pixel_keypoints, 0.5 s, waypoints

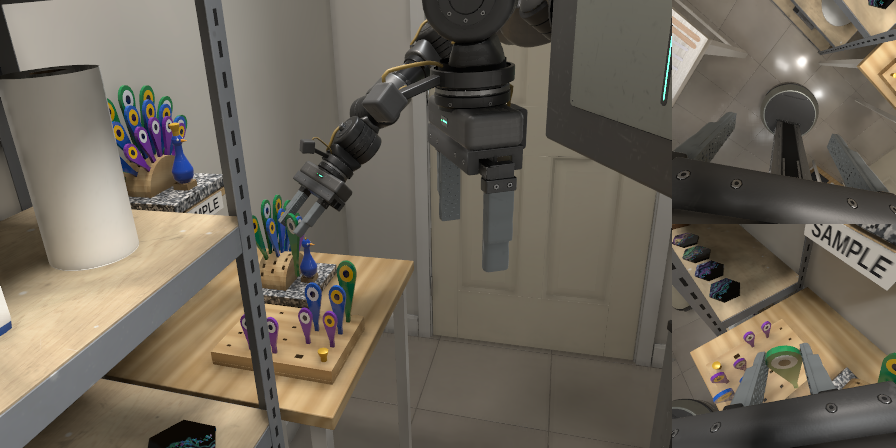R -84 1 1130, -60 79 -6, -65 -44 62, 38. L 127 6 548, 8 92 38, -14 -37 92, 110. Base. Camera 663, -8 -92 -38

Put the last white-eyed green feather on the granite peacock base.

R466456476425518533423490527 L633318500 B500500500
